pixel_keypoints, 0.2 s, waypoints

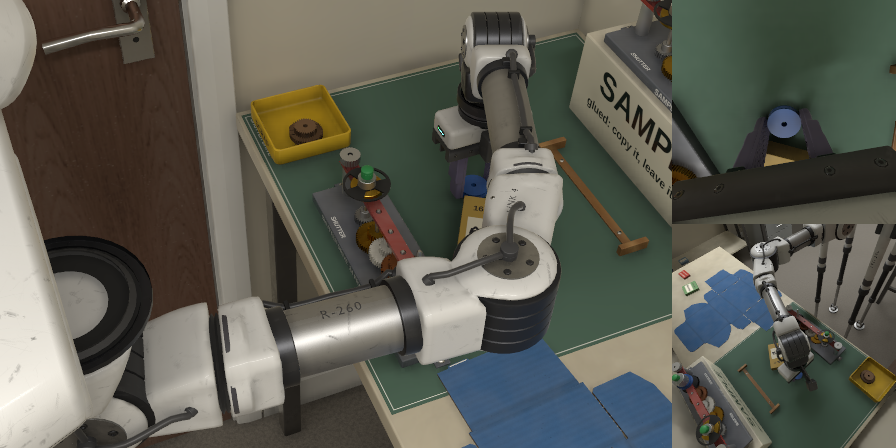R 179 -54 1269, 0 68 73, 93 -27 25, 37. Base. Camera 908, 1 -68 -74

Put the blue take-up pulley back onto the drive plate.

R647315488620430489653416488 B500500500
